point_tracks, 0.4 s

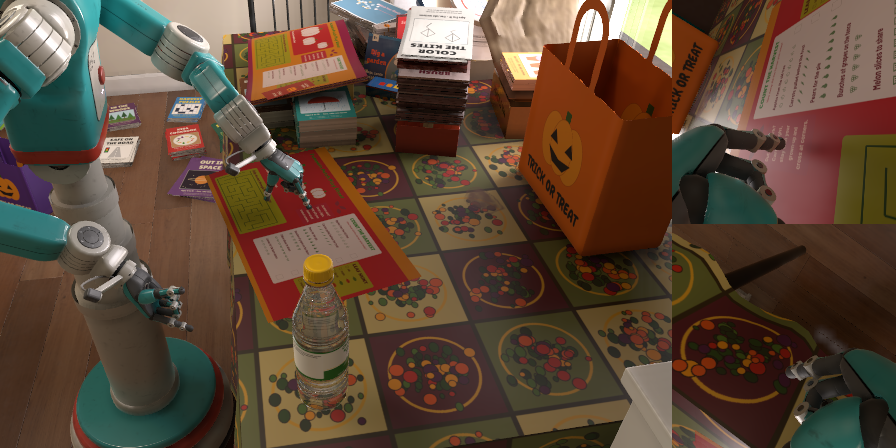R -216 122 875, 97 14 -19, 1 78 63, 47, tips 10 -8 81, 10 69 82, 4 29 49, -6 27 44, -14 25 40. L -82 -40 1060, 2 78 63, -96 -16 23, 44, tips 10 8 81, 14 -70 82, 4 -23 48, -6 -23 42, -13 -23 39. Camera 1432, -1 -78 -63
0: (106.8, 295.0, 0.898)
1: (179.0, 292.3, 0.854)
2: (186.7, 324.9, 0.896)
3: (0.010, -0.008, 0.081)
4: (0.010, 0.069, 0.082)
5: (0.004, 0.029, 0.049)
6: (-0.006, 0.027, 0.044)
7: (-0.014, 0.025, 0.040)
10: (282.2, 139.4, 0.985)
11: (269.8, 196.8, 1.068)
12: (305.0, 202.6, 1.053)
13: (0.010, 0.008, 0.081)
14: (0.014, -0.070, 0.082)
15: (0.004, -0.023, 0.048)
16: (-0.006, -0.023, 0.042)
17: (-0.013, -0.023, 0.039)

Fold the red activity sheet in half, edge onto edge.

0: (106.8, 294.9, 0.898)
1: (179.0, 292.1, 0.854)
2: (186.7, 324.8, 0.896)
10: (282.9, 145.8, 0.993)
11: (270.8, 202.4, 1.075)
12: (305.2, 208.1, 1.060)
13: (0.010, 0.006, 0.082)
14: (0.014, -0.069, 0.082)
16: (-0.007, -0.022, 0.042)
